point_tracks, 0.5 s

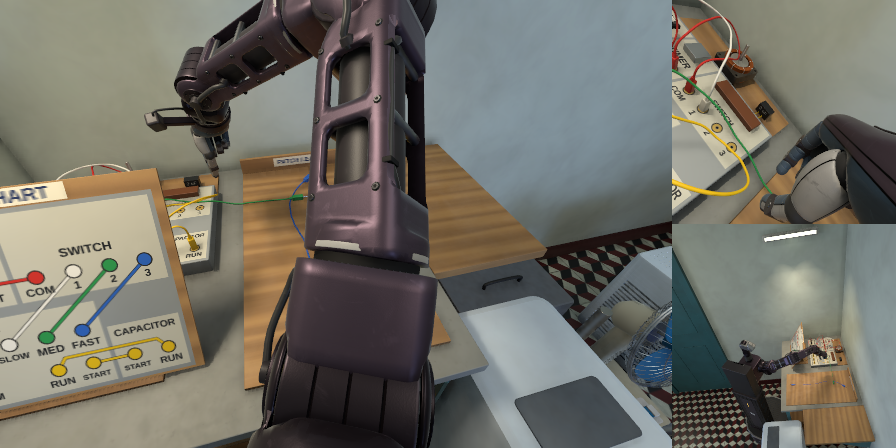R -238 -109 590, 0 78 63, -49 -55 68, 12, tips 12 22 105, 13 57 105, 6 36 62, -8 34 55, -18 32 50. Base. Head -80 42. Camera 484, 0 -74 -67
0: (193.5, 102.8, 0.515)
1: (213.3, 170.1, 0.580)
2: (209.7, 163.2, 0.601)
3: (0.012, 0.022, 0.105)
4: (0.013, 0.057, 0.105)
5: (0.006, 0.036, 0.062)
6: (-0.008, 0.034, 0.055)
7: (-0.018, 0.032, 0.050)
base: (0.000, 0.000, 0.000)
head: (-1.396, 0.734)

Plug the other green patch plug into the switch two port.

0: (235.7, 120.5, 0.579)
1: (268.1, 172.7, 0.649)
2: (265.3, 166.0, 0.672)
3: (0.013, 0.022, 0.105)
4: (0.012, 0.057, 0.105)
5: (0.006, 0.037, 0.062)
